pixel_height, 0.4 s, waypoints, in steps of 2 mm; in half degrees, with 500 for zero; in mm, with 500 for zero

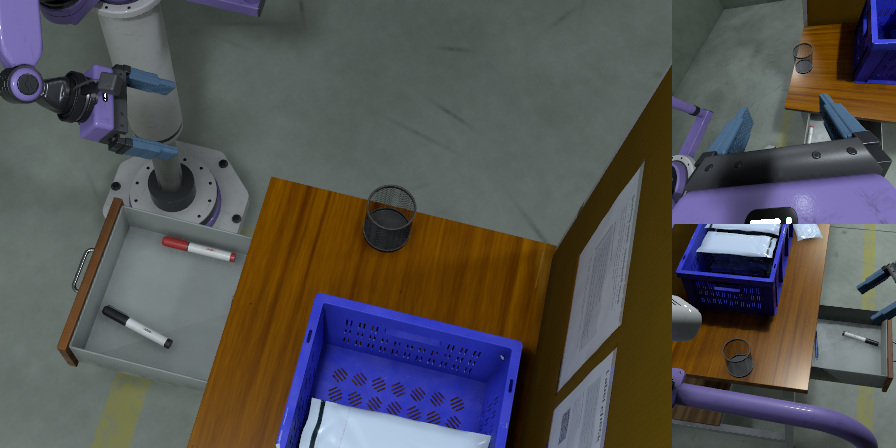R -195 1275 735, 80 59 12, 10 7 -99, 94. Camera 2430, 4 91 41, 100 -4 0

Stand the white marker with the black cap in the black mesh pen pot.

R158190526501520518500
